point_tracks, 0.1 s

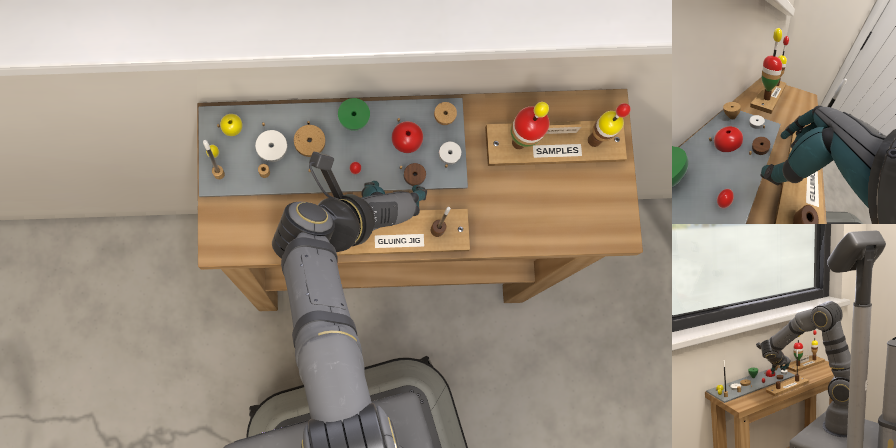R 83 -50 1285, 8 -33 94, 99 11 -5, 30, tips 12 10 104, 13 68 105, 5 36 62. Camera 1318, -1 -19 -98
0: (392.4, 214.8, 1.172)
1: (376.8, 185.3, 1.286)
2: (412.6, 189.0, 1.283)
3: (0.012, 0.010, 0.104)
4: (0.013, 0.068, 0.105)
5: (0.005, 0.036, 0.062)

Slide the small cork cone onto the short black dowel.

0: (423.8, 181.2, 1.194)
1: (406.1, 145.3, 1.302)
2: (439.7, 148.4, 1.300)
3: (0.012, 0.012, 0.104)
4: (0.013, 0.067, 0.105)
5: (0.005, 0.036, 0.063)
